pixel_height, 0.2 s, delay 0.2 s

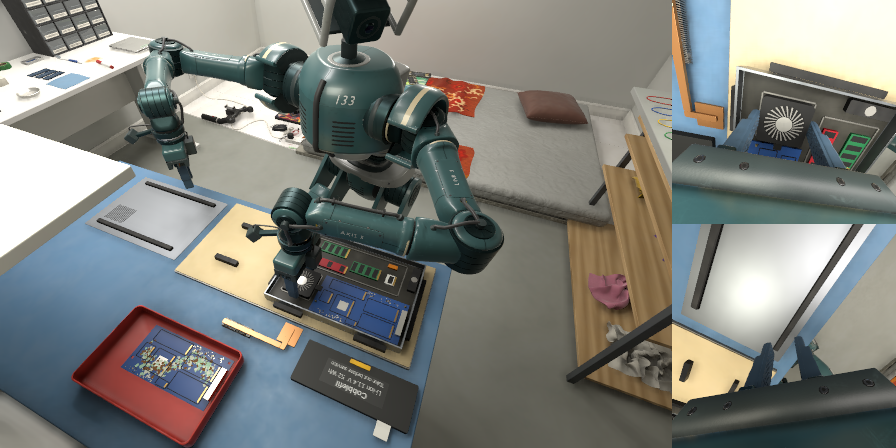R -385 545 672, 0 100 -1, -36 1 93, 30. L -72 602 401, 0 100 -1, 40 1 92, 65. Base. Camera 637, 0 73 69, 100 0 0

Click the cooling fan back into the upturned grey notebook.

R187178091500500500500 L301280027500500500510 B500500500
